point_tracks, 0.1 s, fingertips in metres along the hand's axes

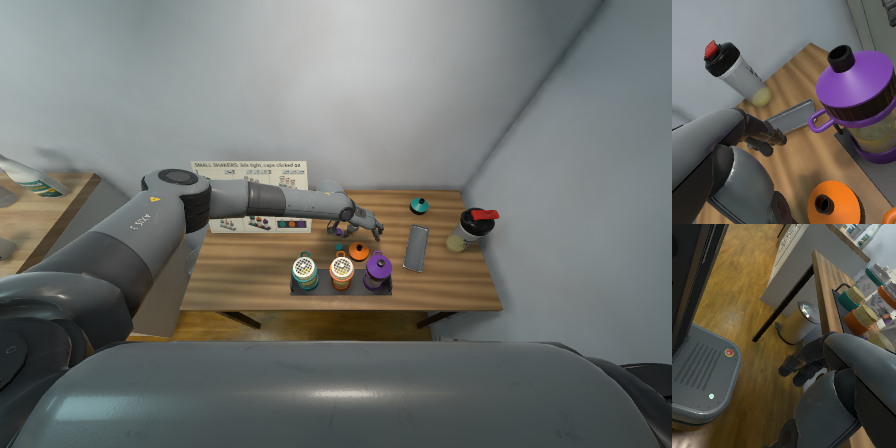R 357 408 676, -1 53 85, -96 -23 14, 81, tips 17 -2 124, 28 95 125, 6 95 125, -17 95 121. L 88 40 780, -1 52 85, -100 -1 0, 96, tips 17 12 122, 29 -105 124, 6 -106 125, -13 -40 67. Base. Head 0 58. Camera 1633, 0 -53 -85
0: (474.8, 357.7, 0.574)
1: (470.9, 363.6, 0.669)
2: (436.3, 353.1, 0.682)
3 thumb: (0.017, -0.002, 0.124)
4 index: (0.028, 0.095, 0.125)
5 middle: (0.006, 0.095, 0.125)
6 ring: (-0.017, 0.095, 0.121)
10: (364.6, 215.3, 0.678)
11: (343.7, 234.2, 0.779)
12: (377.1, 234.6, 0.780)
13 thumb: (0.017, 0.012, 0.122)
14 index: (0.029, -0.105, 0.124)
15 middle: (0.006, -0.106, 0.125)
16 ring: (-0.013, -0.040, 0.067)
base: (0.000, 0.000, 0.000)
head: (0.001, 1.014)

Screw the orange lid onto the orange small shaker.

0: (469.6, 357.9, 0.596)
1: (466.6, 363.6, 0.691)
2: (433.0, 353.4, 0.705)
5 middle: (0.006, 0.096, 0.124)
6 ring: (-0.017, 0.094, 0.121)
10: (363.7, 219.8, 0.700)
11: (343.5, 237.7, 0.802)
12: (375.9, 238.0, 0.802)
14 index: (0.029, -0.104, 0.124)
15 middle: (0.006, -0.105, 0.125)
